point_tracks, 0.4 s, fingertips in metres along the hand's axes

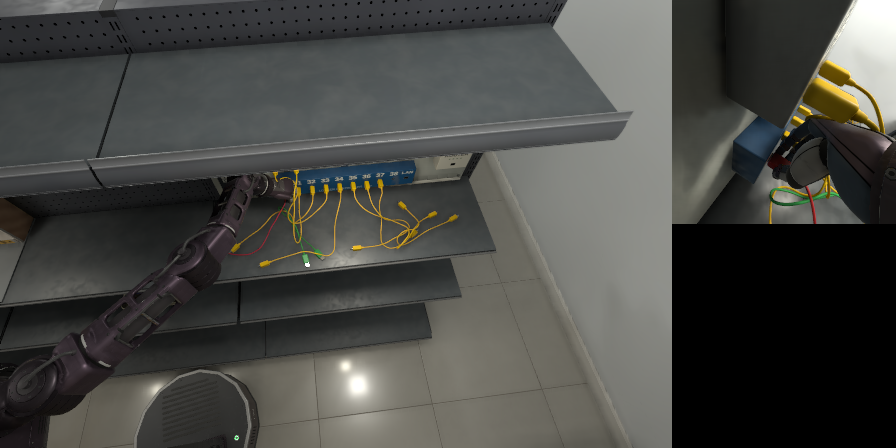R -164 -102 1052, -9 20 98, 99 -13 12, 12, tips 8 28 104, 17 52 106, 0 52 106, -11 45 101, -23 46 91. Base. Camera 2001, -1 -50 -87
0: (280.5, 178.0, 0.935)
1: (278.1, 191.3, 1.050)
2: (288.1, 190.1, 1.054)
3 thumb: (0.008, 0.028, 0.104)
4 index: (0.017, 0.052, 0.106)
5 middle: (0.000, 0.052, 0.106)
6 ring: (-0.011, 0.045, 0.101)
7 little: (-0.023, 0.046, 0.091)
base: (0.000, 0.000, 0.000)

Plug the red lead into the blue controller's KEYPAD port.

0: (277.0, 175.2, 0.944)
1: (277.1, 188.2, 1.060)
2: (283.4, 187.4, 1.062)
3 thumb: (0.019, 0.071, 0.077)
4 index: (0.016, 0.027, 0.094)
5 middle: (0.004, 0.036, 0.098)
6 ring: (-0.010, 0.042, 0.100)
